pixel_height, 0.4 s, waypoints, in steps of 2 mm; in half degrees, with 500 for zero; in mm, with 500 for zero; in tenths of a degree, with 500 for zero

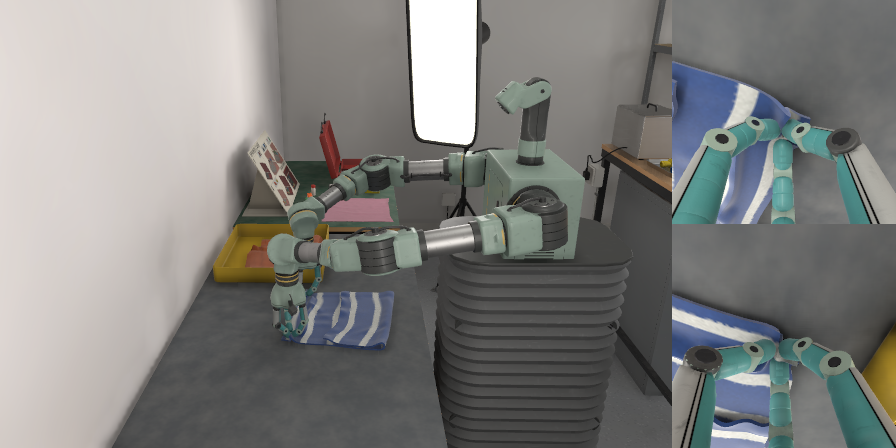R -105 822 1544, 0 100 0, 31 0 95, 7, tips 0 -17 144, 8 -1 146, -10 0 146. L -135 823 1319, 0 100 0, -74 0 -67, 4, tips 0 6 146, 8 -8 146, -11 -7 141. Base. Camera 1542, -1 37 93, 100 2 0

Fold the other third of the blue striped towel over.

R307282374500500500512t500516491i468488475m530488477 L291322373500500500506t500478486i474518479m514509490 B500500500
